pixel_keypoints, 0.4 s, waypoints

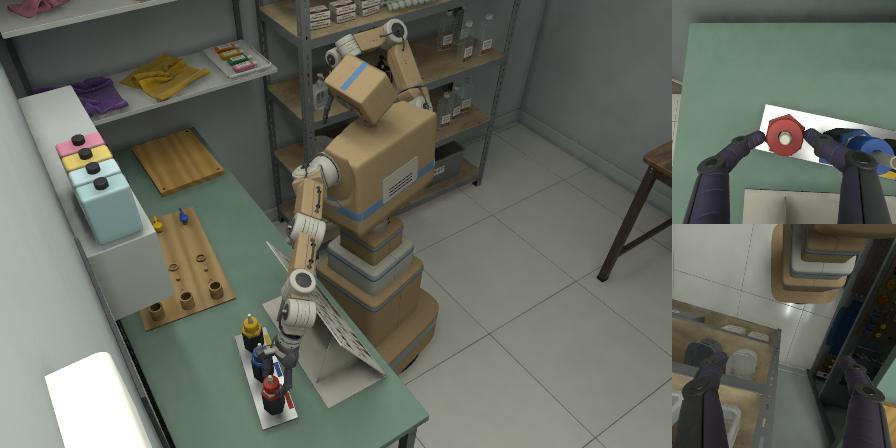R 7 -432 2177, 1 73 68, -68 50 -53, 126, tips 0 -74 146, 0 74 147. L -164 408 1438, -33 83 46, -58 -56 60, 44, tips 0 31 146, 0 -29 146. Base. Camera 1400, -1 -73 -68

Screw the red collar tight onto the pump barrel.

R501292500i500500500 L448683502429721501443750499t500503500i500496500 B500500500
